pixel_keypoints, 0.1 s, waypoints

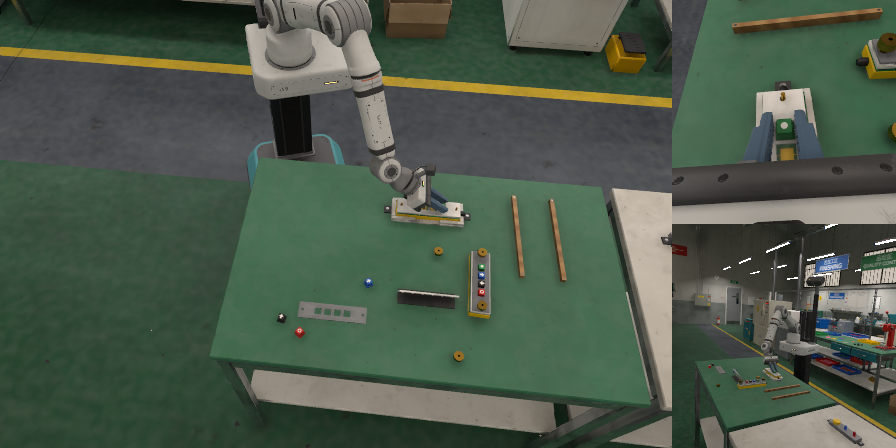R 304 -55 1422, 78 42 47, -11 83 -55, 21. Base. Camera 1206, 0 -55 -83

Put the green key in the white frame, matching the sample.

R576441499605459502605480498
